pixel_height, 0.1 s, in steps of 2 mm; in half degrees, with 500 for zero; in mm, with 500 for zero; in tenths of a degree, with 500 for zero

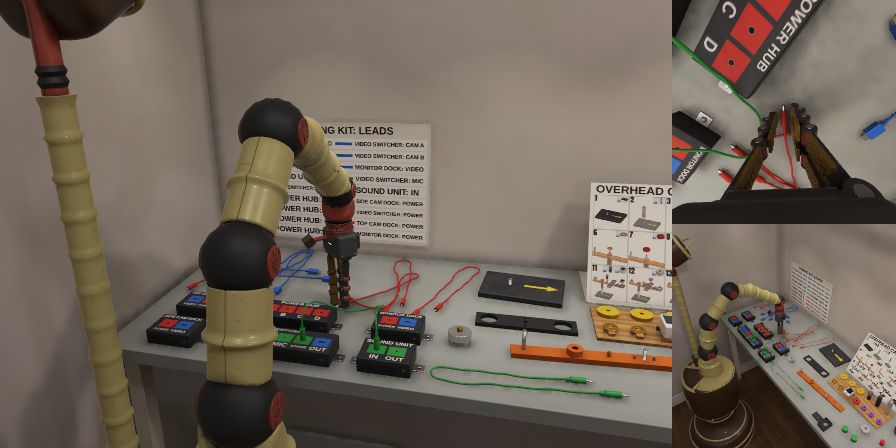R -10 642 1287, 0 100 0, -44 0 90, 21. Base. Camera 1489, -1 33 94, 100 4 0

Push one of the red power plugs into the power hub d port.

R343299420501500500500 B500500500
